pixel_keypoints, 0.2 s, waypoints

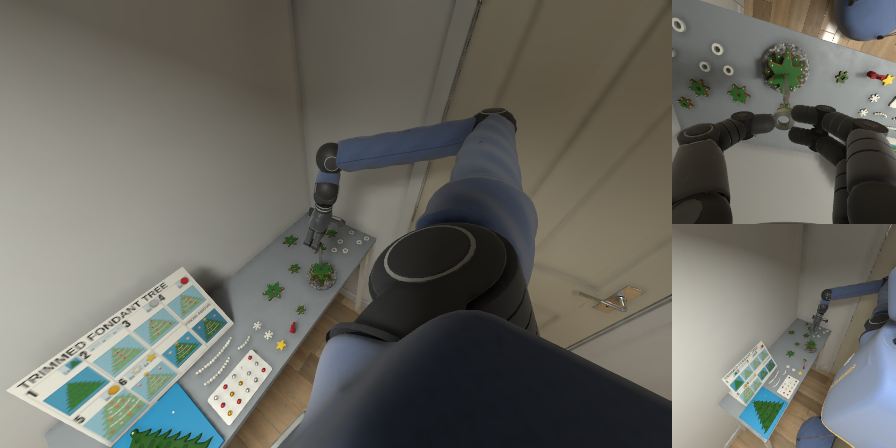R -72 67 888, -17 68 72, -39 62 -68, 16, tips 0 -22 159, 15 17 159, -15 17 160. Base. Head -55 43. Camera 899, 0 -73 -68

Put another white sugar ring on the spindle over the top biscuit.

R485496502483524496481529507t500508496i500493496m500493497 B500500500
